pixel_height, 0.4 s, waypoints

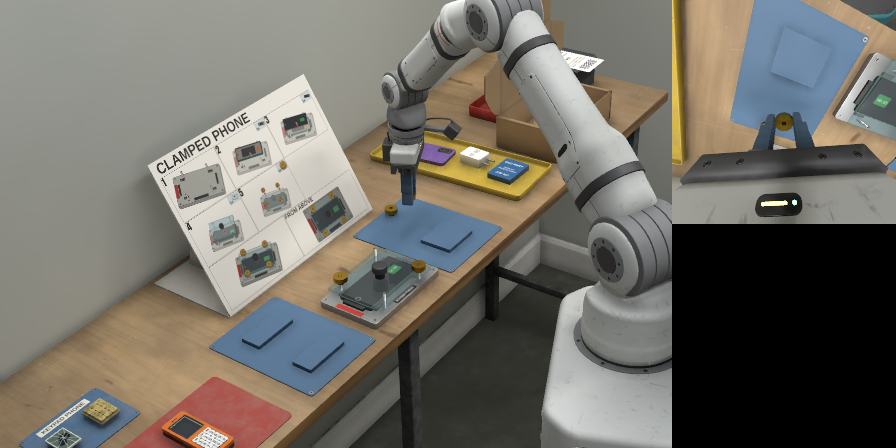R 64 1099 1832, 0 100 -1, -21 -1 -98, 24. Base. Camera 1175, -4 53 85, 100 7 0

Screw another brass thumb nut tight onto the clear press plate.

R401209091500412500490 B500500500
